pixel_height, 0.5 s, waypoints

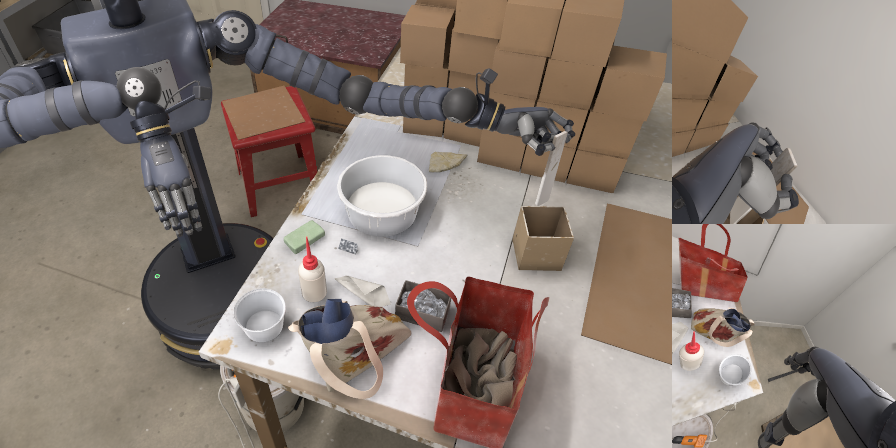R -316 711 736, 0 100 0, 37 0 -93, 96, tips 15 -12 123, 21 106 124, 4 106 125, -13 107 122, -28 104 102. L 411 720 868, 50 27 -82, -86 4 -51, 15, tips 17 -26 106, 17 -67 108, 6 -45 63, -10 -43 56, -22 -42 51. Camera 1023, -4 73 69, 100 5 0

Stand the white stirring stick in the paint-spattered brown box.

R187204312 L556157277482491491485t500492497i502510496m500500500r500500500l501500501
